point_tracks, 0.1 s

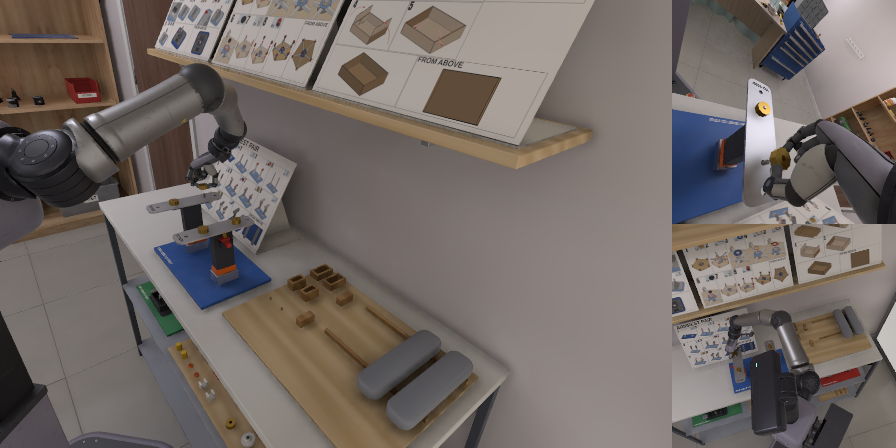R -380 -102 1118, -5 88 47, -100 -8 5, 11, tips 14 23 91, 14 55 92, 5 38 53, -8 37 47. Base. Camera 655, 5 -88 -47
0: (198.0, 146.8, 1.062)
1: (208.1, 187.8, 1.117)
2: (197.5, 187.0, 1.119)
3: (0.014, 0.023, 0.091)
4: (0.014, 0.055, 0.092)
5: (0.005, 0.038, 0.053)
6: (-0.008, 0.037, 0.047)
base: (0.000, 0.000, 0.000)

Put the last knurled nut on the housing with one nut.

0: (198.1, 148.0, 1.062)
1: (206.4, 188.8, 1.118)
2: (199.5, 188.2, 1.119)
3: (0.014, 0.028, 0.088)
4: (0.015, 0.047, 0.088)
5: (0.005, 0.037, 0.054)
